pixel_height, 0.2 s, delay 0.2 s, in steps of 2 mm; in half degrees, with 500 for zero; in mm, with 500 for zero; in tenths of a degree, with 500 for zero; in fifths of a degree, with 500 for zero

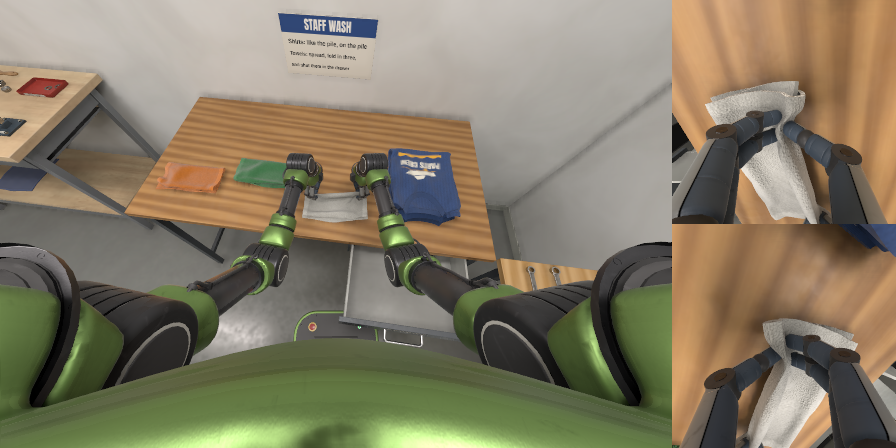R 100 799 549, 2 99 -10, 41 -10 -91, 3, tips 0 -10 143, 12 9 145, -12 11 145. L -91 799 550, -2 100 -10, 41 10 91, 1, tips 0 8 142, 12 -10 145, -12 -11 145. Base. Head 0 63. Camera 1663, 0 89 45, 100 0 0

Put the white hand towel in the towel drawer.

R359191448509499503498t500519490i500486494m500484493 L313191448509500498499t500482490i500515493m500515493
